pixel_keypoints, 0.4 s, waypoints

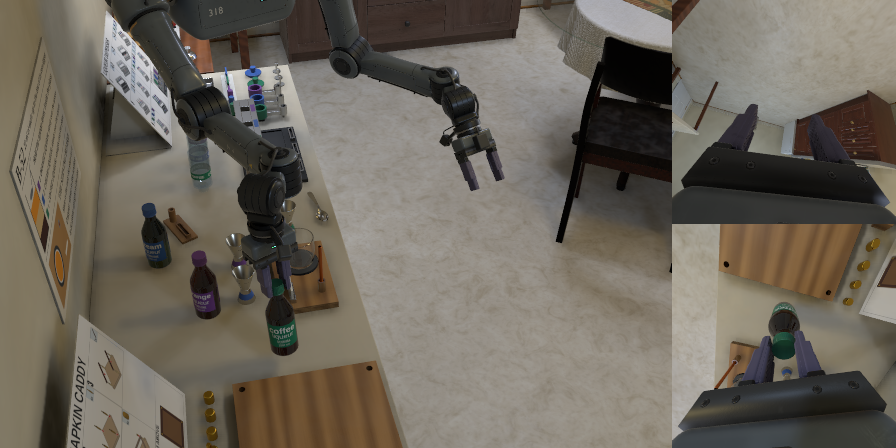R -118 120 1526, 8 83 55, -81 37 -45, 31. L 378 -109 1967, 35 94 3, 85 -33 41, 71. Base. Camera 1251, -3 -78 -62

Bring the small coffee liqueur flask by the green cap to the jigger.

R455449533474524522463538518 L605369500634433479591443500 B500500500
